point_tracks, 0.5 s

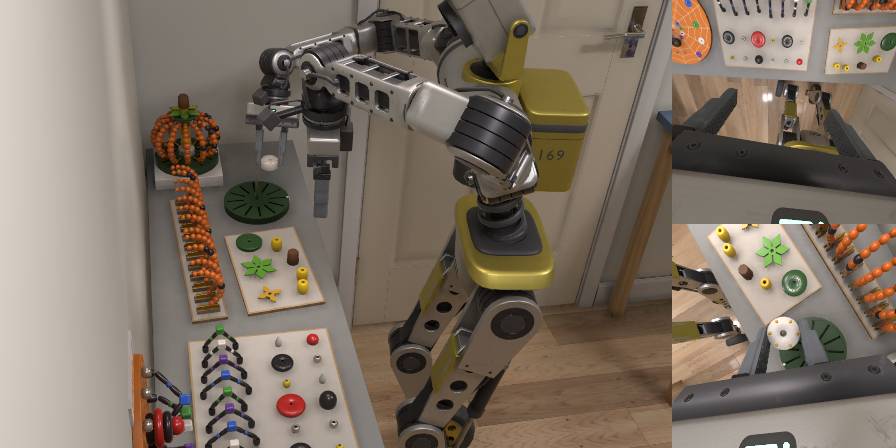R -144 -140 1845, -9 99 15, -99 -9 5, 36. L -25 -57 1336, -5 80 60, -2 -60 80, 110. Base. Camera 1160, 5 -80 -60
0: (273.0, 103.1, 1.827)
1: (281.6, 159.7, 1.843)
2: (256.0, 157.4, 1.846)
10: (322.5, 120.1, 1.265)
11: (319.0, 164.2, 1.388)
12: (319.7, 210.8, 1.284)
base: (0.000, 0.000, 0.000)

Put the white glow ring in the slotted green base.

0: (260.2, 82.1, 1.859)
1: (265.9, 137.8, 1.876)
2: (245.3, 135.7, 1.879)
10: (322.6, 120.0, 1.265)
11: (319.0, 164.1, 1.388)
12: (319.8, 210.7, 1.284)
